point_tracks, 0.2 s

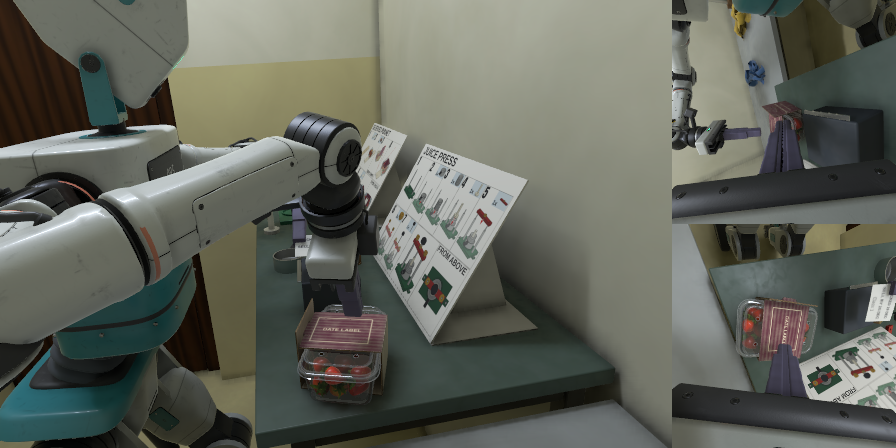R 23 113 584, 14 72 68, 15 -70 70, 0. L -69 26 800, 6 75 -66, 3 65 76, 0. Base. Camera 424, -6 -95 -32
0: (340.2, 245.8, 0.501)
1: (350.9, 311.1, 0.577)
2: (352.7, 299.0, 0.591)
10: (298.6, 192.2, 0.878)
11: (299.1, 240.4, 0.807)
12: (298.0, 233.6, 0.792)
base: (0.000, 0.000, 0.000)

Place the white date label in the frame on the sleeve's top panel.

0: (340.3, 245.7, 0.501)
1: (351.0, 311.1, 0.576)
2: (352.8, 298.8, 0.591)
10: (316.0, 196.6, 0.844)
11: (314.8, 247.6, 0.773)
12: (313.6, 240.7, 0.758)
